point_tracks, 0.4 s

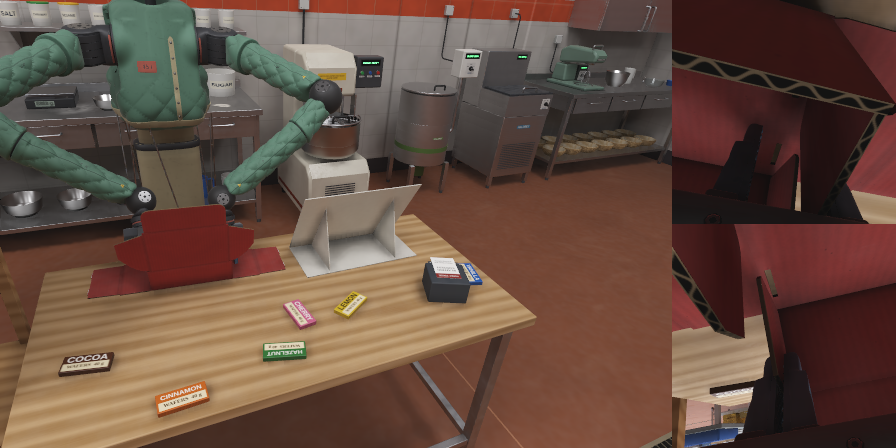R -561 128 1296, 20 96 -21, 94 -12 33, 3. L -355 122 1435, 7 98 16, 94 -12 32, 35. Base. Camera 841, 6 -87 -48
0: (143.1, 227.4, 1.321)
1: (143.3, 266.5, 1.292)
2: (151.4, 265.3, 1.299)
10: (223.8, 224.2, 1.416)
11: (236.2, 258.7, 1.444)
12: (219.3, 261.1, 1.426)
base: (0.000, 0.000, 0.000)

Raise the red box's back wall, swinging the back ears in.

0: (144.3, 230.4, 1.346)
1: (144.1, 267.6, 1.304)
2: (151.3, 266.6, 1.310)
10: (224.8, 226.2, 1.416)
11: (231.7, 261.5, 1.437)
12: (225.6, 262.4, 1.430)
